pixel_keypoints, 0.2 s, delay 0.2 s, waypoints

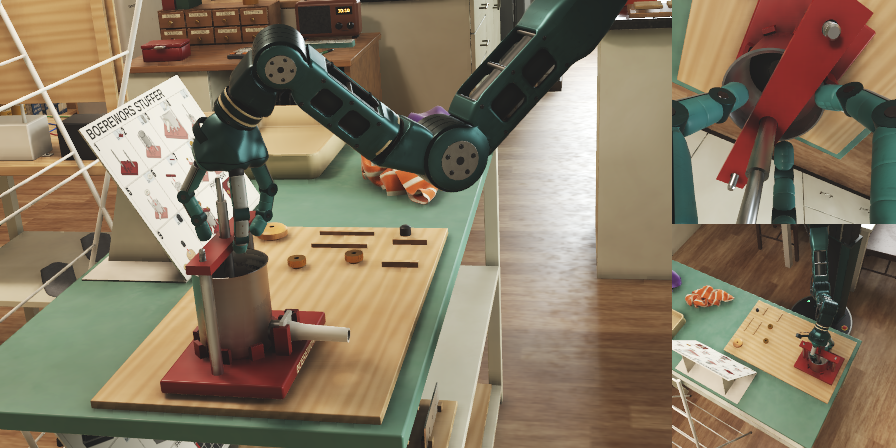R -133 11 1292, 2 94 33, 97 7 -24, 60, tips 0 -41 153, 32 18 152, -33 19 152. Base. Camera 629, -8 -94 -34

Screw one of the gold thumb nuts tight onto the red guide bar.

R391372499368501498422507500t500503500i501500500m500500500 B500500501
